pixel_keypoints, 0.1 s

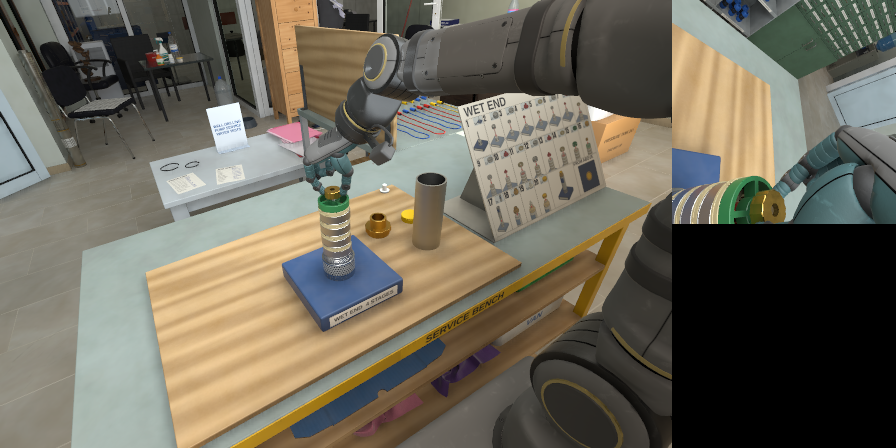R -8 -56 572, 14 66 74, -97 -7 24, 12, tips 12 21 104, 13 54 105, 5 38 53. Base. Camera 1273, -7 -83 -56

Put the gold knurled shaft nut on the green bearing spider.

R477351506500449501489445501t502509498i501492498m500500500 B500500500
